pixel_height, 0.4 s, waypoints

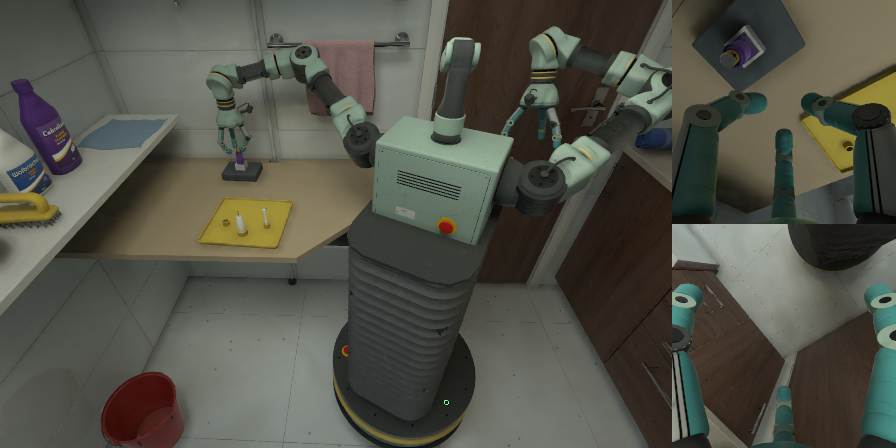R 552 479 938, 2 96 -29, -29 29 91, 142, tips 0 -82 147, 71 41 147, -71 41 147. L -376 611 1176, 0 100 0, 98 1 -19, 36, tips 0 26 146, 23 -13 147, -23 -13 147. Base. Camera 768, -1 64 77, 100 2 0

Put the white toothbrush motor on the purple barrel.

R532138289 L234167146499560499501t500500500i500500500m499500500 B500500500
